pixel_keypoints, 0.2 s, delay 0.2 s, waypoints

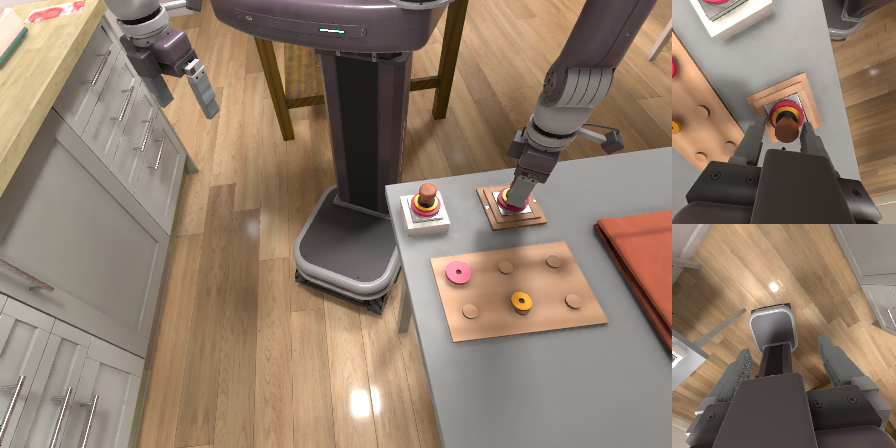R -263 -213 629, 9 56 82, -91 -29 30, 94. L 342 -67 663, 8 56 83, 47 -75 46, 50. Base. Camera 605, -10 -56 -82

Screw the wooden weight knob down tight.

R316217501377327500327309500 L712358470692403490678468457 B500500500
